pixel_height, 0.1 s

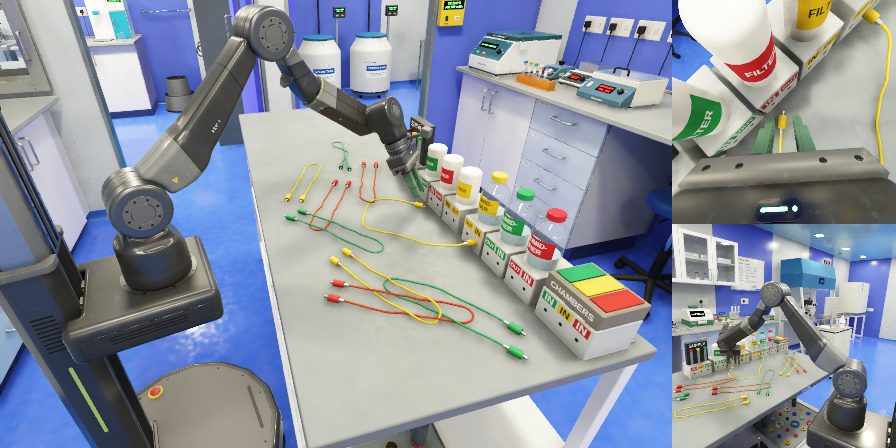R 218 491 959, 43 88 -20, -43 0 -90, 26. Base. Camera 547, -1 53 85, 100 2 0

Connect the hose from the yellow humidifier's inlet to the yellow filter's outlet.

R417193041500517500500 B500500500
